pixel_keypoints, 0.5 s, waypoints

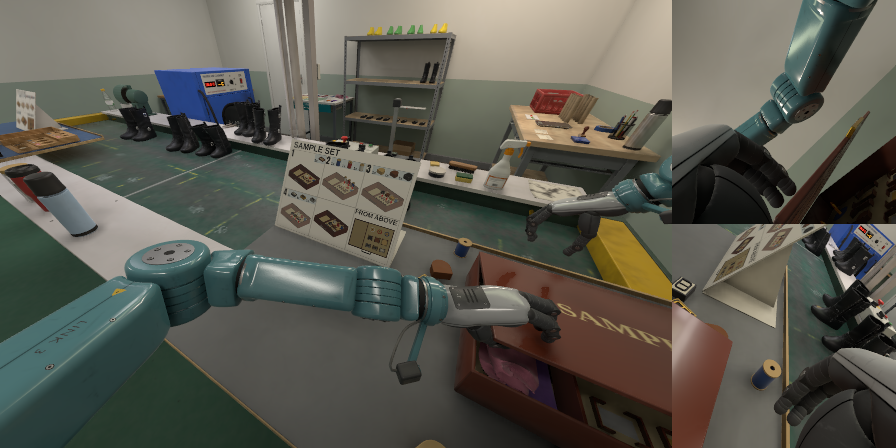R 493 42 515, -4 84 54, -60 -44 66, 51, tips 15 14 124, 21 79 125, 4 80 125. L 269 163 322, 73 58 36, -68 55 49, 36, tips 15 -21 125, 21 -73 125, 4 -73 125. Base. Head 0 37. Camera 490, 0 -80 -60

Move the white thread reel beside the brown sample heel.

R751485515741564513699539514t500501500i500500500m500500500 L644609497666674495705658502t500499500i500500500m499500500 B500500500 E500500
